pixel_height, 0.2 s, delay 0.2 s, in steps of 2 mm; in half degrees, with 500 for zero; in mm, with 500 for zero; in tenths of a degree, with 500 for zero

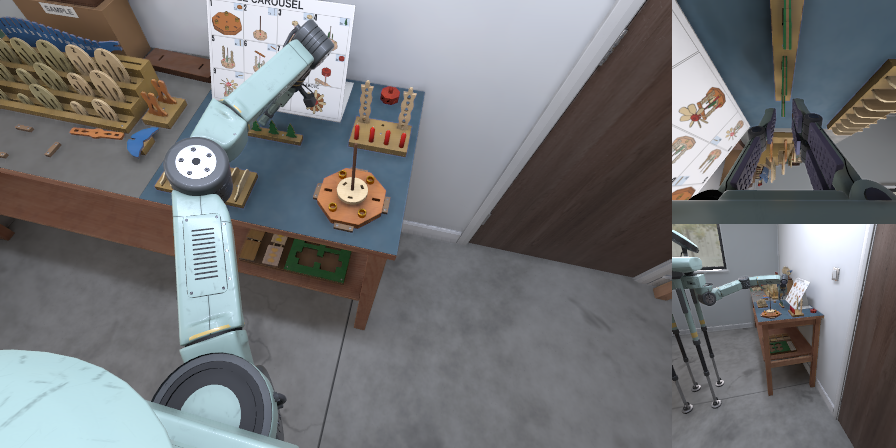R -189 607 695, -58 81 12, -21 -1 -98, 21. Base. Camera 1541, 0 86 51, 100 0 0

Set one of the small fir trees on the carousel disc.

R260113464500500500500 B500500500
